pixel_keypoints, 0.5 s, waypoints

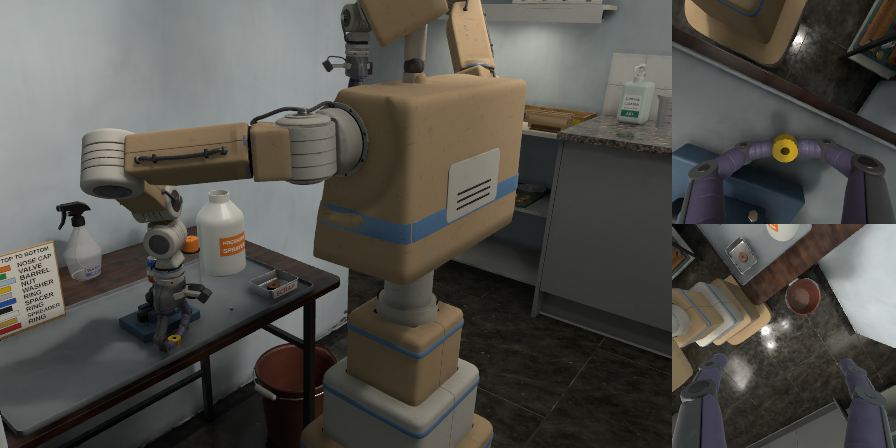R 49 -281 1439, -2 94 35, -21 -35 91, 126, tips 0 -74 146, 0 74 147. L -330 247 1148, -2 94 35, -22 34 -91, 20, tips 0 20 129, 0 -17 130. Base. Camera 645, 2 -94 -35

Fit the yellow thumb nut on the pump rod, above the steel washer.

R519265500i500500500 L331554480335639488338629476t500496499i500508497 B500500500
